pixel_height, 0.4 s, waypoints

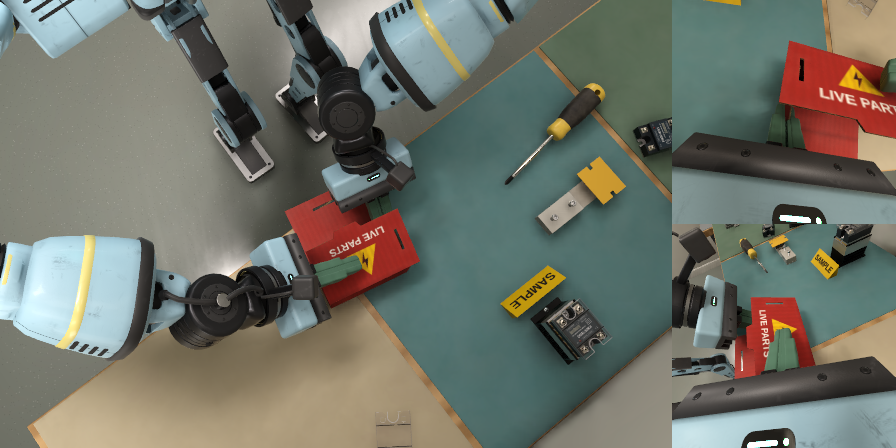R 14 803 109, 75 58 32, 39 0 -92, 0. L 68 877 175, 28 75 -59, -90 -1 -44, 1. Base. Camera 894, 0 98 20, 100 0 0

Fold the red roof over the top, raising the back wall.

R348264087500499500501 L385226018500500500499 B499500500
